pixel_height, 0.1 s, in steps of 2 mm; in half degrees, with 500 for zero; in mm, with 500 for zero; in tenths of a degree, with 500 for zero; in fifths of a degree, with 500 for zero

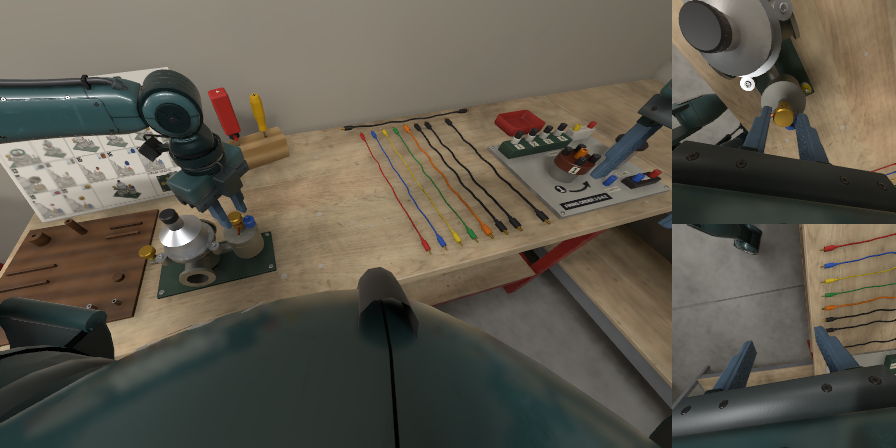R 364 215 212, 0 100 -1, -32 1 95, 75. L -194 363 298, 2 100 0, 45 -1 89, 32. Base. Head 8 53. Camera 1317, 0 80 60, 100 0 0

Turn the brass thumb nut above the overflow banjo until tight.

R638190551 L232213477499446500500
